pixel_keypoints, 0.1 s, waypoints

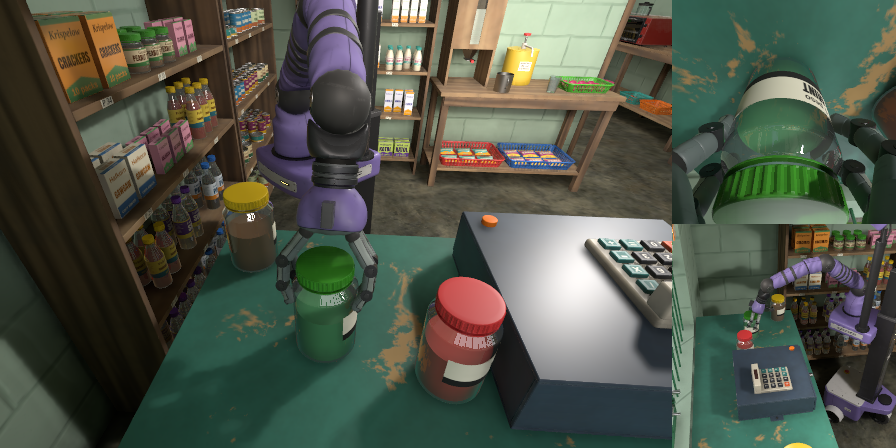R -13 95 489, -7 97 22, 99 9 -10, 75, tips 20 -46 147, 18 45 146, -18 43 146, -18 -48 146. Camera 453, 1 -83 -56

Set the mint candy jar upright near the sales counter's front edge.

R496474500462596499519605502t499536491i500445480m500447479r500559479
